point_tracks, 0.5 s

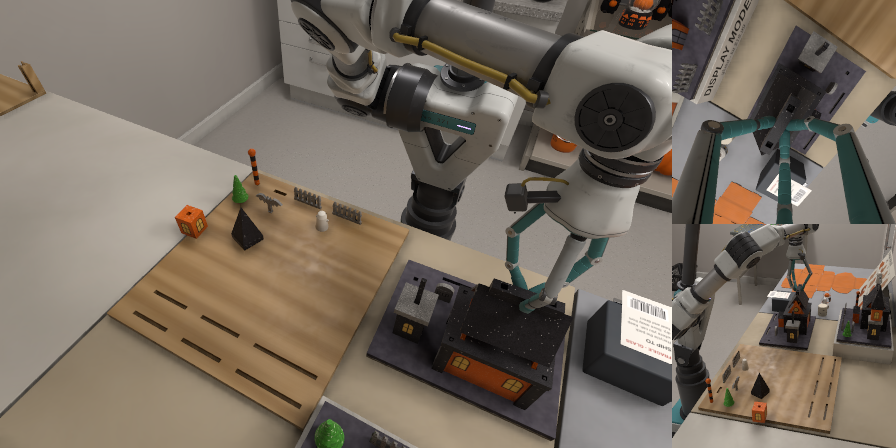R 253 91 519, -4 71 71, 43 -63 65, 10, tips 0 -19 199, 7 4 197, -5 4 197. Base. Camera 651, 1 -68 -74
0: (569.3, 229.1, 0.435)
1: (526.1, 301.3, 0.510)
2: (528.7, 284.5, 0.529)
3: (0.000, -0.019, 0.199)
4: (0.007, 0.004, 0.197)
5: (-0.005, 0.004, 0.197)
base: (0.000, 0.000, 0.000)

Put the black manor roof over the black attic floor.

0: (563.1, 235.8, 0.445)
1: (522.9, 302.2, 0.524)
2: (525.1, 291.0, 0.537)
3: (0.000, 0.000, 0.192)
4: (0.004, -0.008, 0.194)
5: (-0.003, -0.009, 0.194)
